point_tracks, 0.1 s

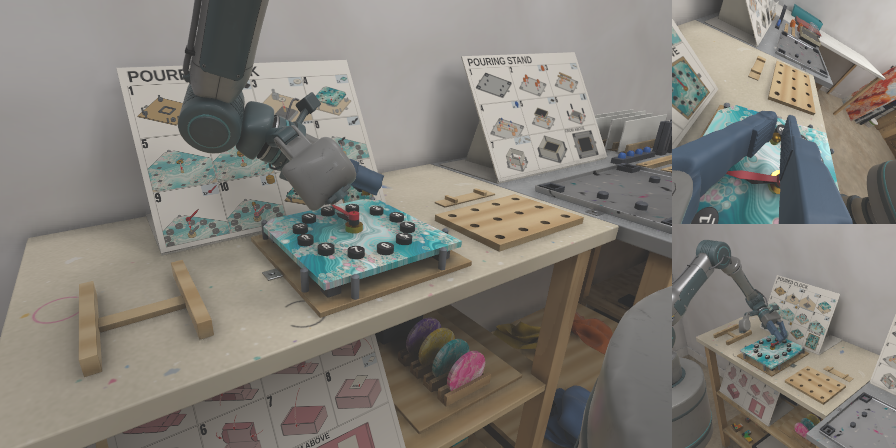R 54 -63 635, 84 30 45, 41 20 -89, 11. Base. Camera 280, -2 -92 -39
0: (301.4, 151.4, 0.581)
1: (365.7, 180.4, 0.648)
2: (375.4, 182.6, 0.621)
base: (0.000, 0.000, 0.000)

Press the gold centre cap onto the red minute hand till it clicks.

0: (283.4, 155.8, 0.561)
1: (356.5, 188.1, 0.613)
2: (361.5, 189.9, 0.595)
